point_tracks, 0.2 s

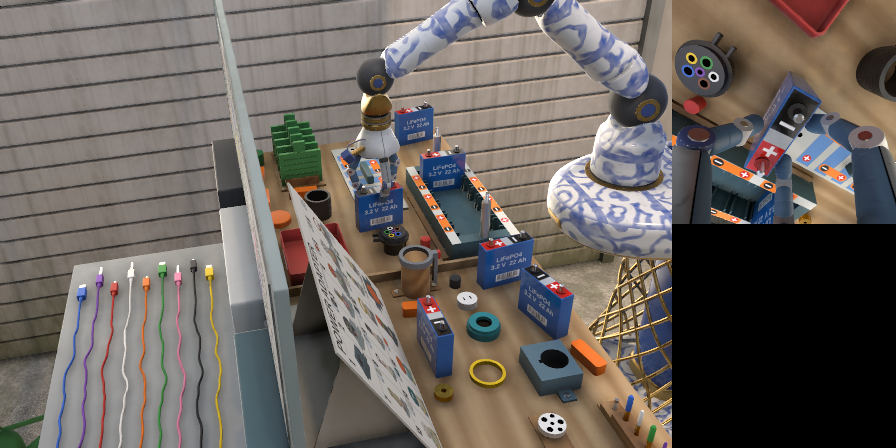R 89 -74 1490, 5 84 54, -30 -50 81, 47, tips 0 -31 146, 27 16 147, -27 15 146. Base. Camera 838, -5 -84 -54
0: (375.8, 137.2, 1.425)
1: (382.6, 195.8, 1.463)
2: (371.8, 181.2, 1.517)
3: (0.000, -0.031, 0.146)
4: (0.027, 0.016, 0.147)
5: (-0.027, 0.015, 0.146)
base: (0.000, 0.000, 0.000)

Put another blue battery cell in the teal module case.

0: (376.0, 137.7, 1.426)
1: (381.9, 195.4, 1.467)
2: (372.4, 182.5, 1.514)
3: (0.000, -0.027, 0.146)
4: (0.023, 0.013, 0.147)
5: (-0.023, 0.013, 0.146)
